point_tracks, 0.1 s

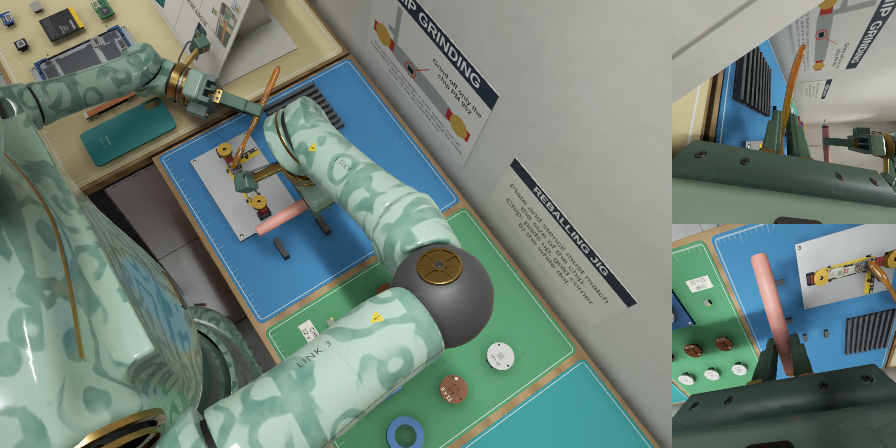R -37 -38 927, 2 33 94, -54 -79 29, 19. L -144 -203 1080, 94 33 7, 7 2 -100, 9. Base. Camera 990, 3 -37 -93
0: (305.2, 165.1, 0.814)
1: (317.4, 207.9, 0.922)
2: (304.1, 188.4, 0.933)
10: (190.2, 86.3, 1.071)
11: (254.0, 108.1, 1.065)
12: (255.0, 110.8, 1.094)
base: (0.000, 0.000, 0.000)

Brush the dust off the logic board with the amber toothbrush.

0: (305.4, 164.9, 0.814)
1: (314.4, 203.0, 0.924)
2: (307.4, 192.8, 0.930)
10: (187.0, 88.4, 1.070)
11: (251.1, 110.8, 1.069)
12: (251.9, 112.3, 1.089)
